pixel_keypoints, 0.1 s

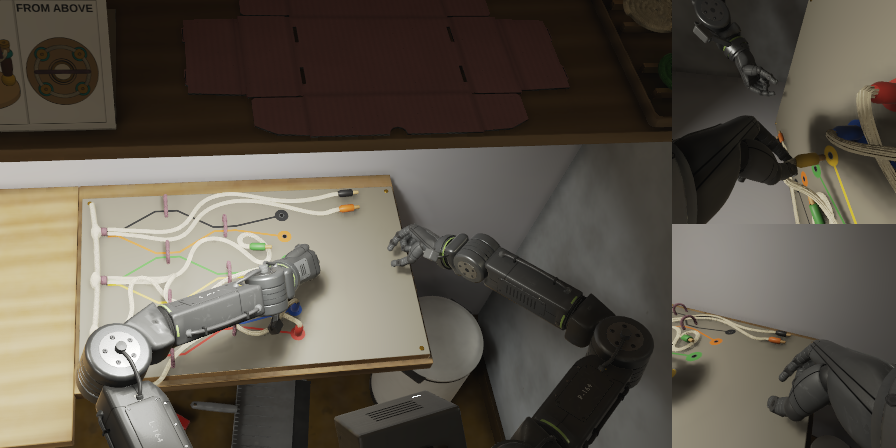R 115 60 1604, -68 47 56, -15 -83 53, 13, tips 12 21 104, 13 57 105, 5 37 62, -8 34 55, -18 33 50. L -81 80 1537, -32 -10 94, -91 29 -29, 0, tips 13 -31 105, 14 -44 106, 5 -37 55, -8 -36 48, -18 -35 44. Base. Camera 1385, 14 -55 -82

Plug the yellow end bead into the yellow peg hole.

R601501500558552501555535499t499500500i500500500m500500500r500500500l500500500 L481587502454563498467559500t501488497i501510496m500500501r500500500l500500500 B500500500
